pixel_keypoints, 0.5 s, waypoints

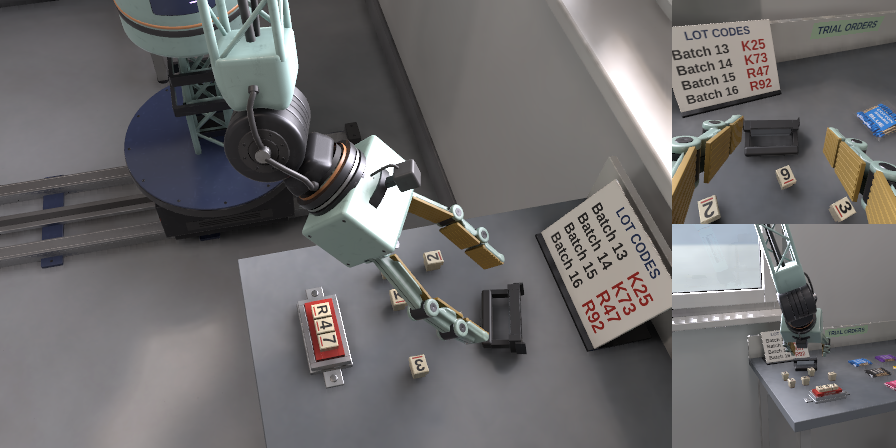R 177 86 839, 74 55 39, -30 79 -53, 101. Camera 836, 1 -56 -83

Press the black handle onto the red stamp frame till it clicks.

R594549510659546519660670518
